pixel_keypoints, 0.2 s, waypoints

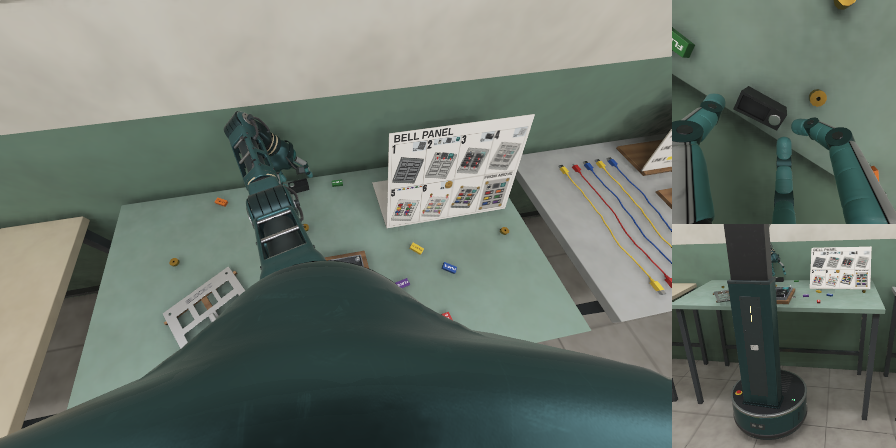R -168 -146 820, 0 47 88, -95 28 -15, 59, tips 0 -82 152, 17 10 154, -11 6 152. Base. Head -7 62. Camera 1571, 0 -47 -88

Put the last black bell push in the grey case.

R443399512460432510440440512t500499500i494497498m500500500 B500500500
